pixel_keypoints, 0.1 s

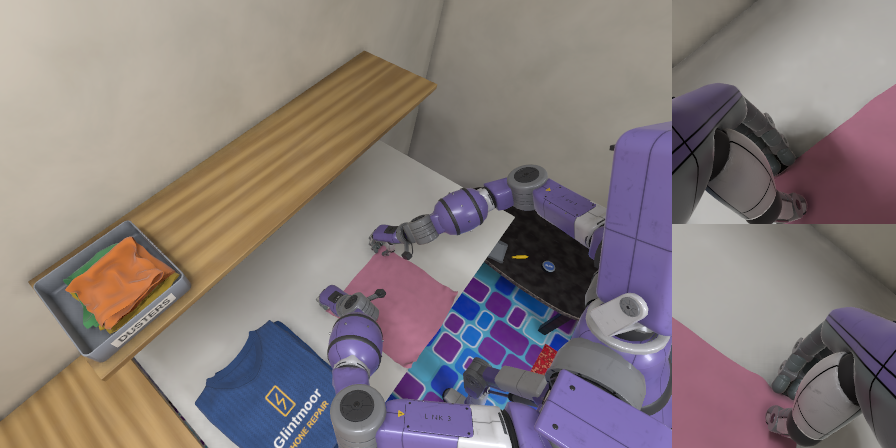R 150 91 1181, 0 59 81, -82 -46 33, 14, tips 16 35 123, 21 62 124, 4 65 124, -13 62 121. L 3 248 1074, 4 54 84, 71 57 -41, 27, tips 15 -25 125, 21 -67 126, 4 -68 125, -12 -69 121. Base. Camera 1826, 0 -56 -83

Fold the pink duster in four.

R548509503547543504541539501t501514494i500491498m501494499r500499500 L499599504505629505496616502t501494499i500506500m500505500r500505500 B500500500
